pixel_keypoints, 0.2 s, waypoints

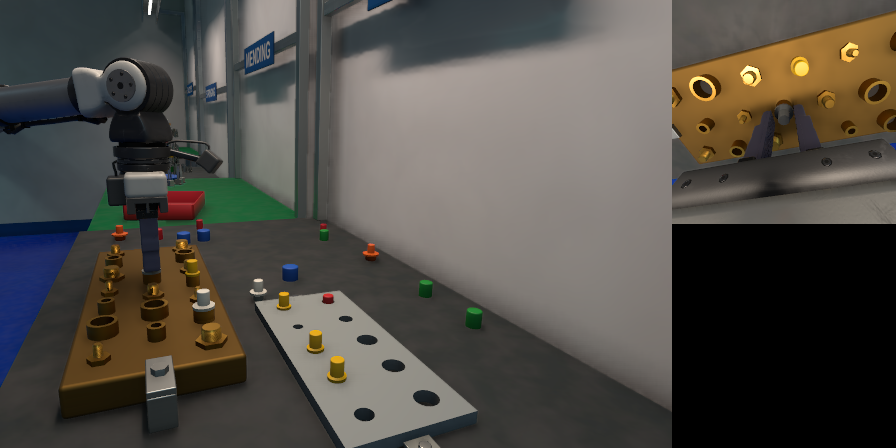R -253 47 600, -2 97 22, 40 21 -89, 26. Base. Camera 256, 3 -97 -23

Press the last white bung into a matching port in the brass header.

R315394495320521494321533494
